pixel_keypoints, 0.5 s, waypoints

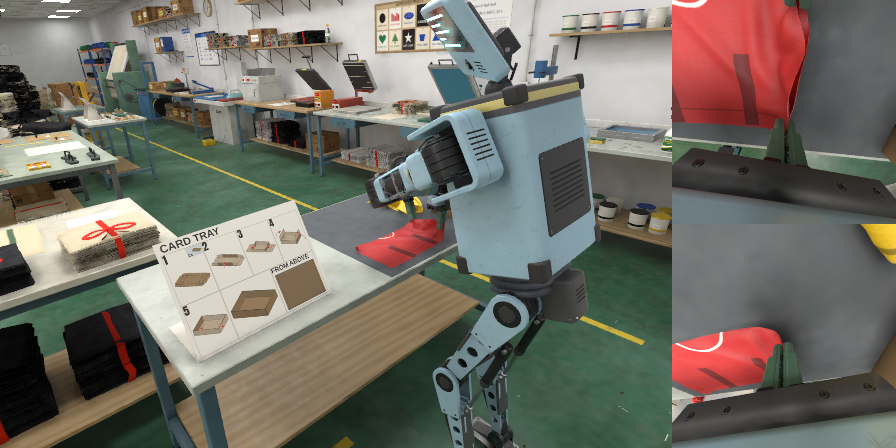R 303 -30 1614, 24 97 7, 78 -24 58, 2. L 391 7 1516, 2 93 37, 85 -21 49, 2. Base. Camera 1474, -5 -92 -40

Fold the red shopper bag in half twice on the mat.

R568442500572488498578485502 L605456500604500498602501502 B500500500
